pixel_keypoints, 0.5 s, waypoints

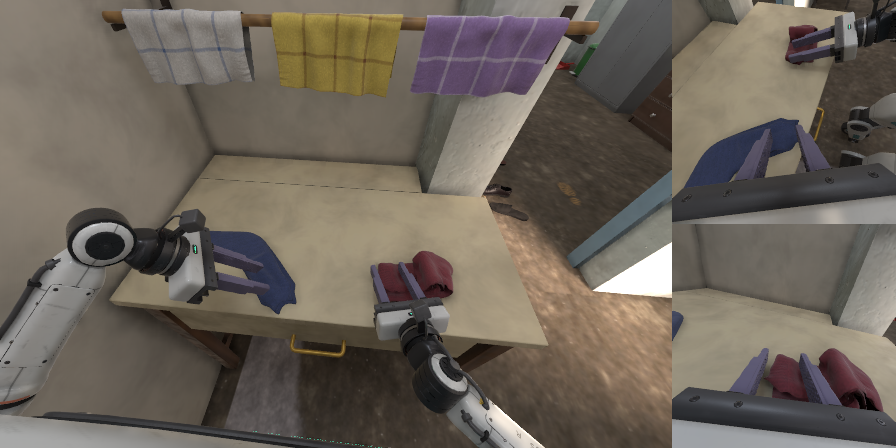R 123 110 599, -11 -49 87, 99 -9 8, 57. L -159 110 516, 52 37 77, 41 69 -60, 44. Base. Head 6 49. Camera 1339, 0 -66 -75

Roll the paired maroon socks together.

R565631526534575522564571521 B500500500
